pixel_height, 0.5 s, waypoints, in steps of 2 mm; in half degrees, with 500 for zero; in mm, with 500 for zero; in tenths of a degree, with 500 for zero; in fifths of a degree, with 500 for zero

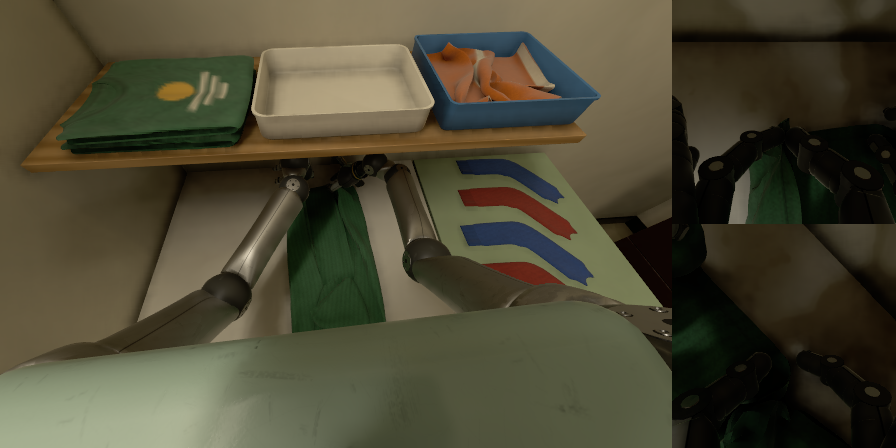R -17 680 595, -58 74 34, 45 -6 89, 19, tips 0 -19 145, 23 102 129, 0 17 146, -23 100 131. L -129 619 570, -10 83 54, 99 10 4, 0, tips 0 10 146, 23 -85 143, 0 -7 148, -23 -77 145. Base. Head -6 59. Camera 1458, 0 86 52, 100 0 0

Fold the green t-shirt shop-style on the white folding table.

R331177400498506498508t500496500i500500500m500504500r500502498 L299175418501500500500t500465476i500496497m500548459r500500500 B500500500
